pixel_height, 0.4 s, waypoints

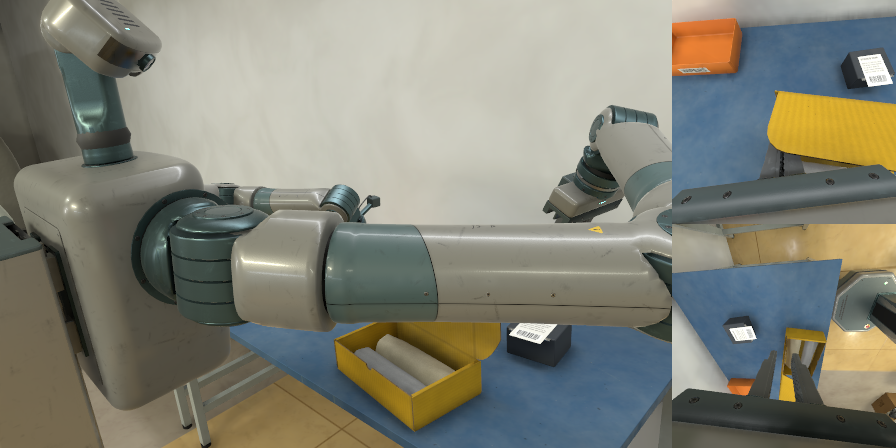R 336 378 833, -22 89 40, -87 1 -50, 27. L 53 541 1177, 30 89 34, 75 0 -66, 3. Base. Camera 751, -3 31 95, 99 11 0

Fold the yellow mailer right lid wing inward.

R526277325500500500500 L379279211500501500501 B500500500
